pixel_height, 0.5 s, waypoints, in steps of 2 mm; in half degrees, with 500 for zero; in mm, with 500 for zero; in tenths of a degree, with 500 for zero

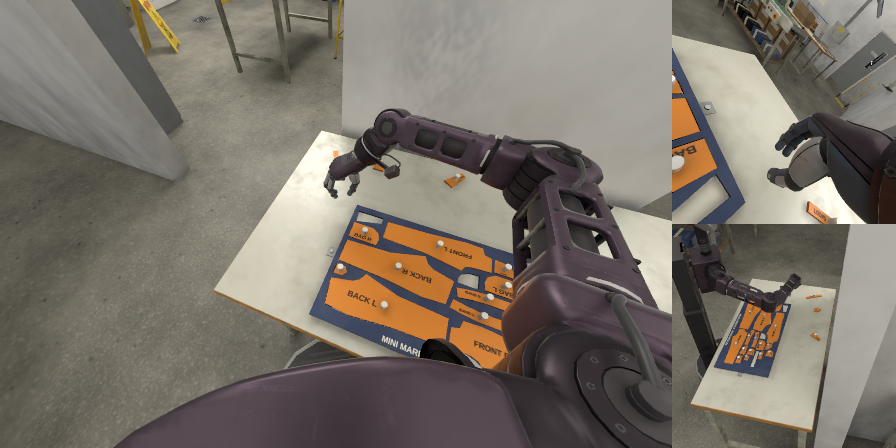R 16 468 388, 0 100 -1, -100 0 -5, 23, tips 12 22 105, 20 57 105, 6 57 105, -8 34 55, -18 33 50. Base. Camera 1341, 0 85 53, 100 0 0

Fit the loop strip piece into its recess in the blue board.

R342155435501576499501t500499500i500500500m500501500r500500500l500500500 B500500500
